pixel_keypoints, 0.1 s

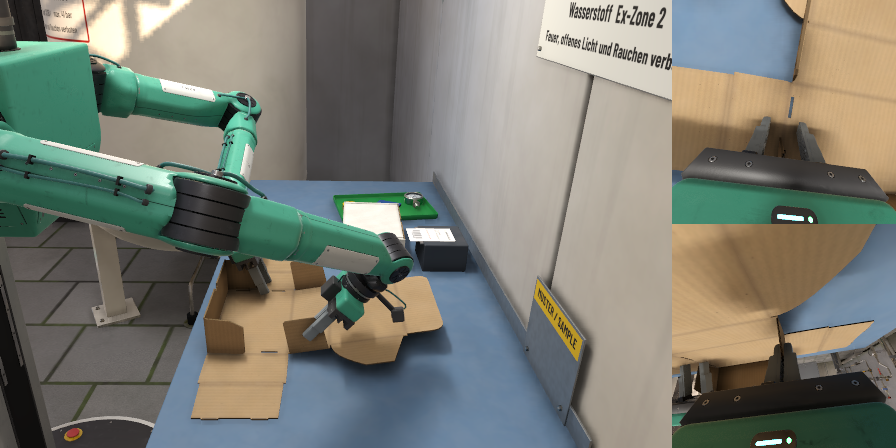R -48 203 1019, -68 68 28, 3 40 -92, 2. L -165 138 1249, 34 87 37, 1 39 -92, 40. Base. Camera 647, 2 -92 -40

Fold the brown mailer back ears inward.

R499582489467651493467658498 L406524502427600502430580502 B500500500
